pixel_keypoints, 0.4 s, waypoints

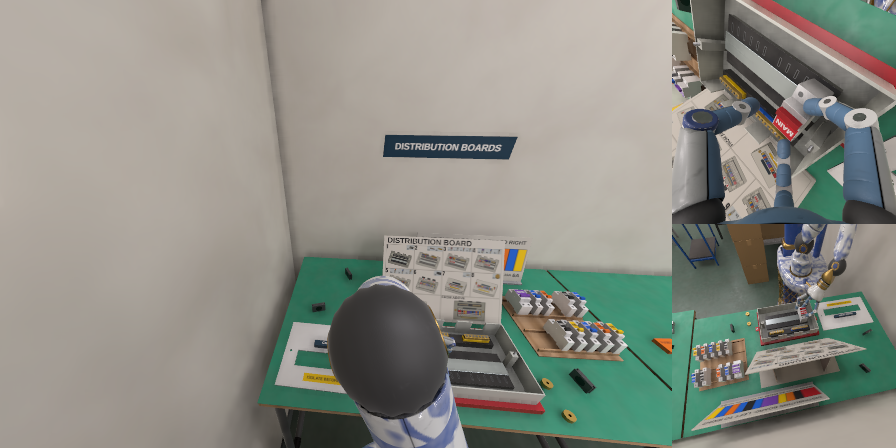R 269 353 629, 56 62 54, -82 36 44, 60, tips 0 -40 146, 31 15 144, -35 20 146. Base. Camera 721, 0 -86 -51

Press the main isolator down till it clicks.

R578669514609688511578693516t500500500i507508503m500500500 B500500500
